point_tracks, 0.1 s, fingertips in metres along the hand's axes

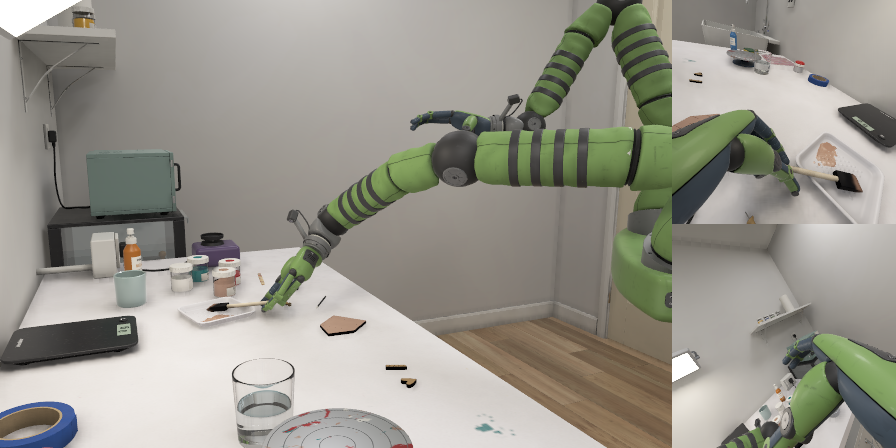R 241 -219 1353, -80 39 -46, -60 -47 64, 118, tips 15 -28 141, 23 110 144, 6 110 144. L -151 172 1205, -66 74 7, -14 -22 97, 10, tips 16 -23 147, 16 -62 143, 6 -33 81. Camera 400, -1 -98 -17
0: (468.0, 118.1, 1.408)
1: (455.2, 144.0, 1.308)
2: (414.4, 123.1, 1.397)
3 thumb: (0.015, -0.028, 0.141)
4 index: (0.023, 0.110, 0.144)
5 middle: (0.006, 0.110, 0.144)
10: (302.1, 261.4, 1.196)
11: (265.4, 299.8, 1.219)
12: (265.7, 304.7, 1.190)
13 thumb: (0.016, -0.023, 0.147)
14 index: (0.016, -0.062, 0.143)
15 middle: (0.006, -0.033, 0.081)

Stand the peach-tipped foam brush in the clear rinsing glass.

0: (468.0, 118.1, 1.408)
1: (455.1, 144.1, 1.308)
2: (414.4, 123.1, 1.397)
10: (299.3, 259.2, 1.190)
11: (264.7, 299.4, 1.215)
12: (264.0, 303.5, 1.188)
13 thumb: (0.015, -0.019, 0.145)
14 index: (0.015, -0.062, 0.144)
15 middle: (0.006, -0.034, 0.082)
